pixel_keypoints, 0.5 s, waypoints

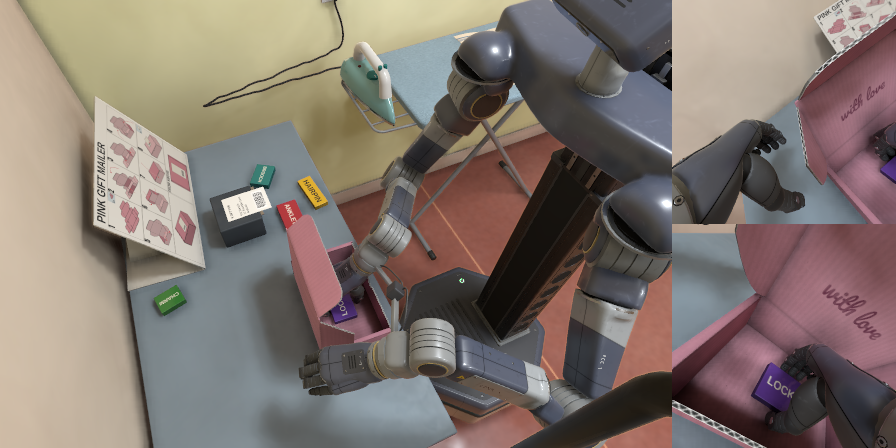R 12 189 1016, 3 58 81, -94 29 -17, 62, tips 15 8 124, 21 85 125, 4 85 125, -13 86 122, -27 88 109. L -6 263 810, -17 45 88, 98 -2 20, 75, tips 14 -2 125, 21 -92 125, 4 -92 125, -13 -92 122, -27 -90 109. Base. Camera 954, -3 -58 -81

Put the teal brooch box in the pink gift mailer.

R502582501521609502486628501t500500500i500500500m500500500r500500500l500500500 L508691501522706501469712500t500500500i500500500m500500500r500500500l499497499 B500500500
